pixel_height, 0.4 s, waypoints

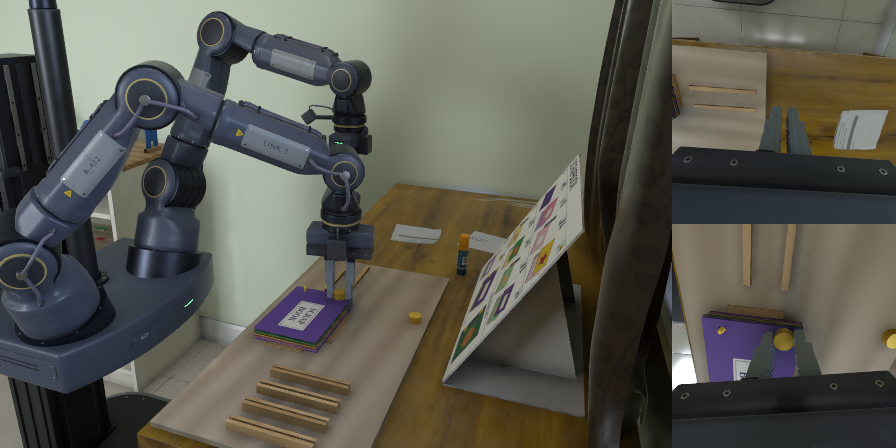R 12 465 901, 0 100 0, 99 0 -17, 21. L 30 350 1145, 0 100 0, 37 0 93, 6. Base. Camera 510, 0 35 94, 100 -1 0

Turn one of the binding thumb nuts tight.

R339289044500515500486 L347187160500500500502 B500500500
